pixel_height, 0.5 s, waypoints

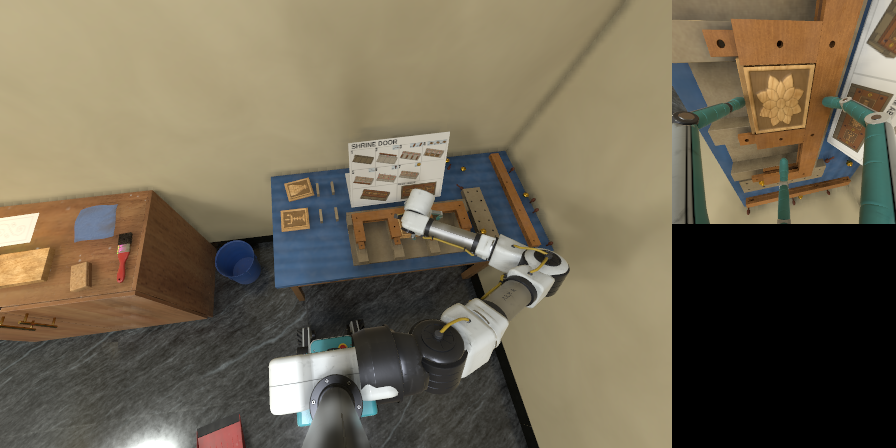R 344 1074 522, 27 94 22, 36 -31 88, 130, tips 0 -71 199, 62 36 199, -61 35 200. Base. Camera 1156, 0 90 43, 100 1 0

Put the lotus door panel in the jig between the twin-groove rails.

R415219108499495501499t500500500i500500500m500500500 B500500500
